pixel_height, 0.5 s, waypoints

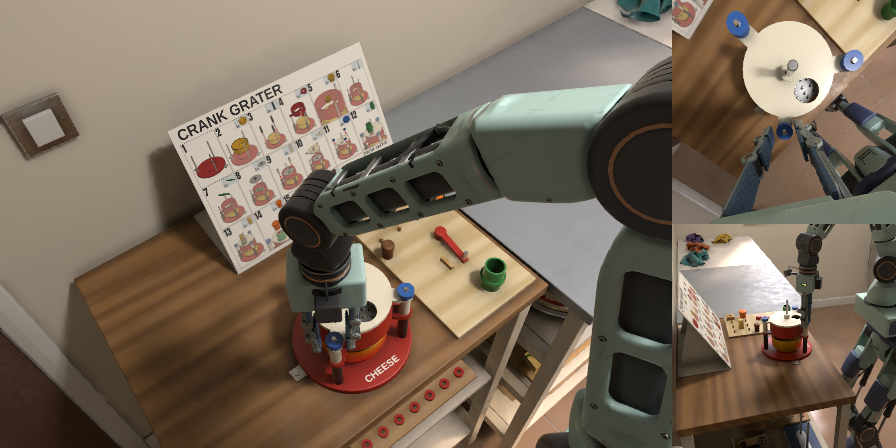R -40 728 393, 0 100 0, 100 0 6, 36. Base. Camera 889, -4 77 64, 100 5 0

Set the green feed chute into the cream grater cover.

R333332169500482500501 B500500500
